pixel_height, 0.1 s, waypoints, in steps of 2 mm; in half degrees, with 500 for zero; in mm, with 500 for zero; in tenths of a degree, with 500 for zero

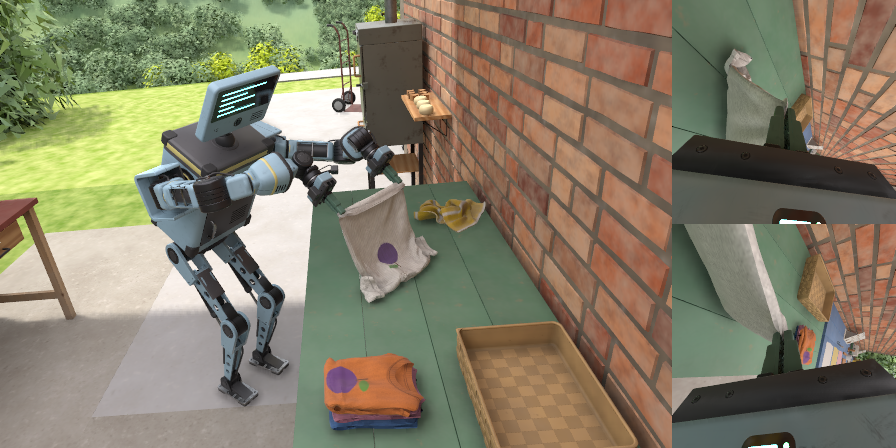R -45 663 1405, 57 60 -56, 42 -80 -43, 3. L 157 662 1612, 57 61 -56, 43 -79 -42, 3. Base. Camera 1717, -4 45 89, 100 9 0

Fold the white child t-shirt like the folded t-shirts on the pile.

R330218508506501506497 L387187509506500506497 B500500500
